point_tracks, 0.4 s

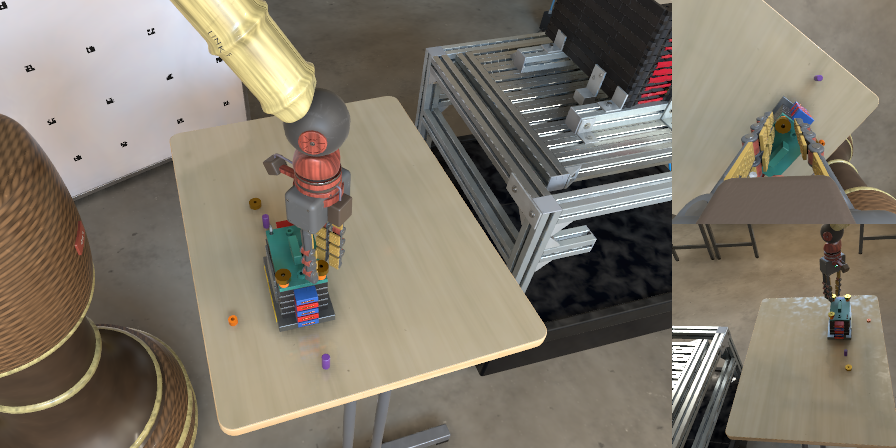R -25 62 882, 0 67 74, -58 60 -55, 33. Camera 1538, 1 -67 -74
0: (318.0, 209.9, 0.793)
1: (329.1, 251.2, 0.897)
2: (309.3, 272.8, 0.868)

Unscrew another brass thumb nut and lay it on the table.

0: (318.0, 209.7, 0.794)
1: (336.2, 260.8, 0.884)
2: (302.8, 262.6, 0.881)
